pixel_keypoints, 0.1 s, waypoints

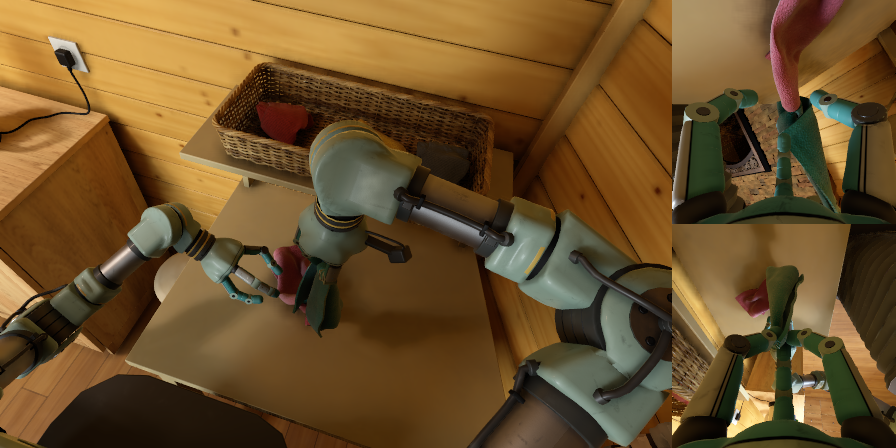R -17 57 598, -13 48 87, -79 47 -38, 4, tips 0 -9 147, 5 7 145, -11 6 147. L -141 132 835, 75 55 36, 30 -77 56, 66, tips 0 41 147, 36 -20 146, -35 -20 146. Base. Camera 874, 7 -61 -79

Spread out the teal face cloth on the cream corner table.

R499499499493549498483559501t500505497i498495498m506497497 L389553503445568507429624503t500499500i500500500m500500500 B500500500
